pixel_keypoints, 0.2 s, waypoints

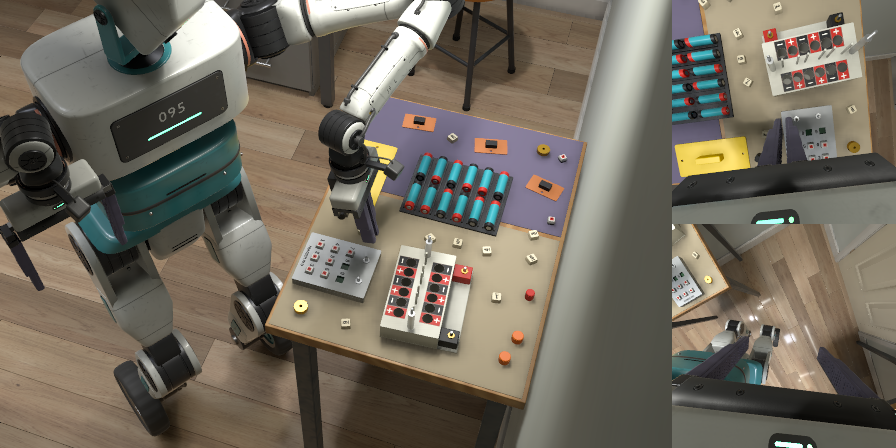R -390 51 1334, 2 60 80, -80 48 -34, 128. L 63 17 1622, 20 64 74, -31 76 -57, 8. Base. Camera 1384, -2 -60 -80

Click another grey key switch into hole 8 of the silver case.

R223476500 L550438501558512501563492503
